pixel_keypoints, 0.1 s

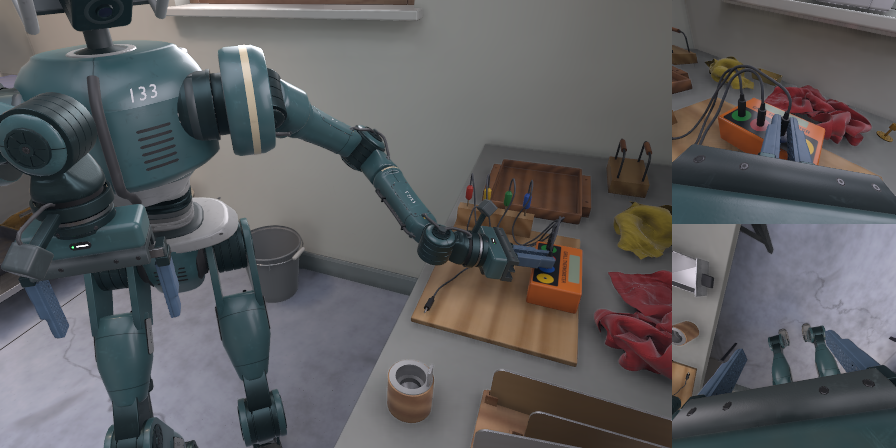R -243 100 507, 4 85 52, -97 15 -17, 110. L 394 66 861, 99 13 3, -4 53 -85, 10. Base. Camera 598, -4 -85 -52

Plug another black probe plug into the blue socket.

R248495500343617500221649500 L644545508706565515703556505 B500500500
